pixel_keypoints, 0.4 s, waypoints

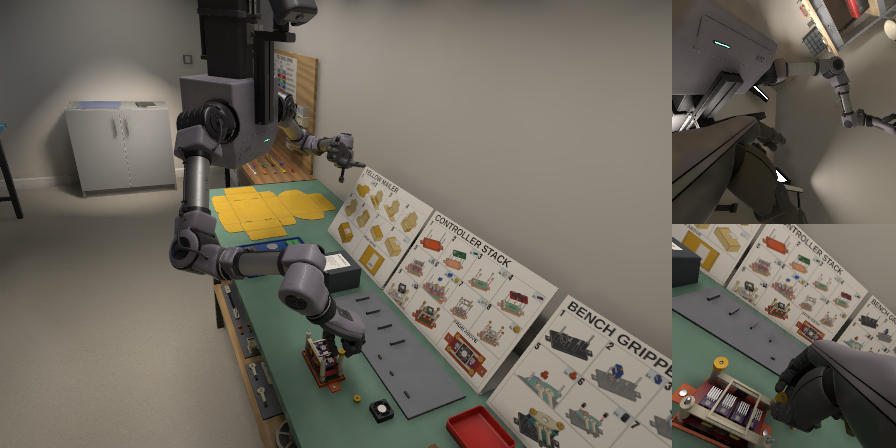R 12 283 880, -8 90 43, 94 -8 33, 12, tips 15 34 125, 22 61 125, 5 60 125, -11 40 66, -27 37 59. L 42 -213 1296, 51 24 -82, 80 22 56, 96, tips 15 12 123, 26 -105 124, 5 -106 125, -16 -106 122, -40 -102 103. Base. Camera 727, 7 -89 -44

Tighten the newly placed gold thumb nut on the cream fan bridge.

R509621499501687501509683499t500501499i500495500m500501500r500500500l500500500 L494398500t500500500i500500500m500500500 B500500500
